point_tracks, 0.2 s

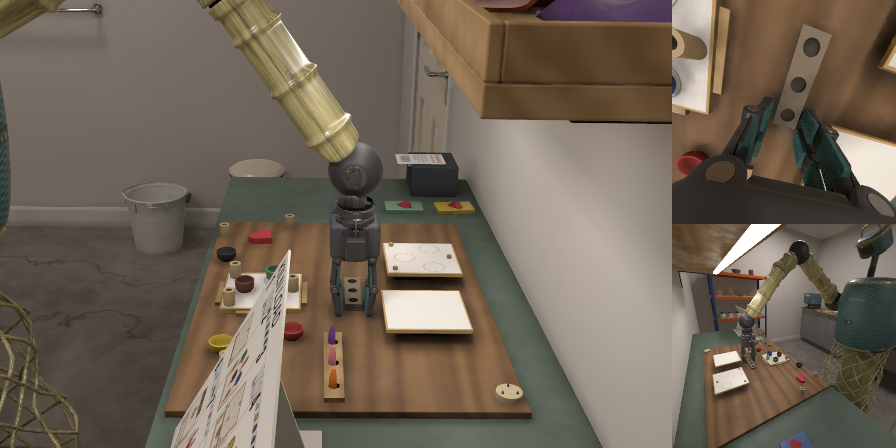R 29 128 1348, -1 92 38, 100 0 2, 38. Base. Camera 660, 2 -93 -38
0: (353.7, 233.6, 1.302)
1: (335.3, 299.4, 1.347)
2: (369.6, 299.3, 1.349)
base: (0.000, 0.000, 0.000)

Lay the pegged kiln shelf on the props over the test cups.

0: (352.5, 226.8, 1.301)
1: (336.0, 293.5, 1.346)
2: (370.3, 292.5, 1.347)
